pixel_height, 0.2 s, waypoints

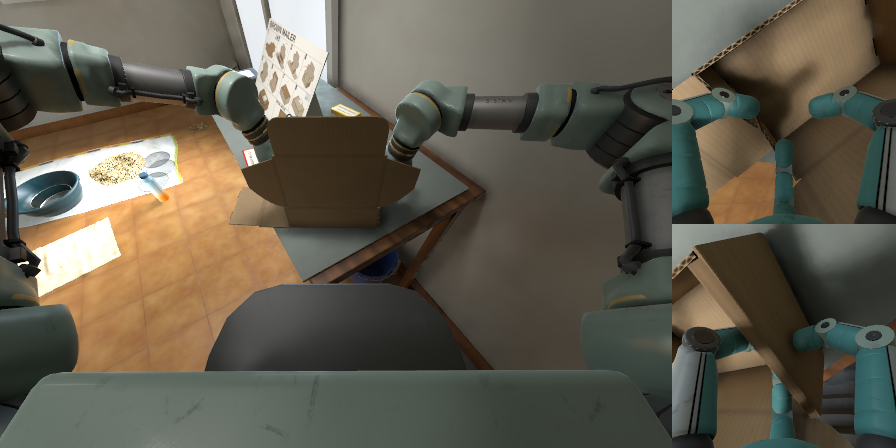R 97 431 402, -24 97 5, 48 16 -86, 9, tips 0 -11 129, 15 9 130, -8 2 127. L -89 403 418, 41 91 0, 91 -41 -3, 48, tips 0 32 132, 27 -16 133, -28 -16 133. Base. Head 0 54. Camera 494, 0 81 59, 100 0 0

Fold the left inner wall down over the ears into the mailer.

R372196063500499501491t500507495i484491489m509497494 L301180102496496499492t500496500i496502500m504502500 B500500500 E499500
